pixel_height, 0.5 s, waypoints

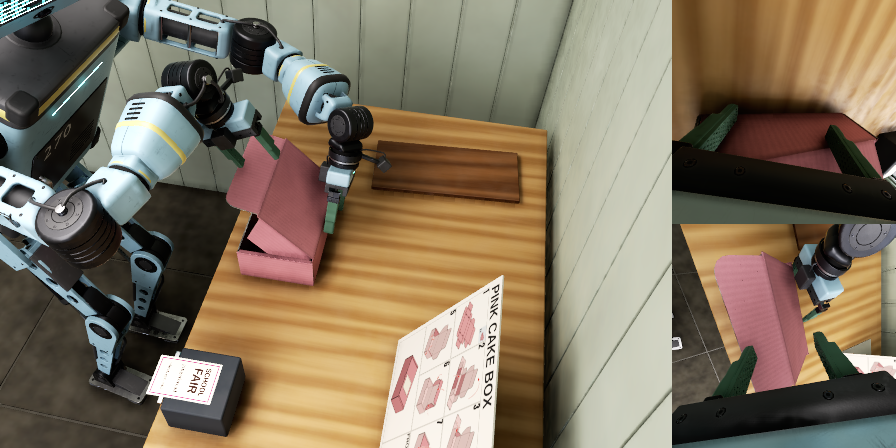R -157 874 905, 45 89 5, 88 -44 -17, 72. L -9 1069 923, -16 91 -39, -17 -41 -90, 110. Base. Camera 1118, 0 77 64, 100 1 0

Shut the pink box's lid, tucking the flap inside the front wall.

R257173198503500509500 L333215049 B500500500
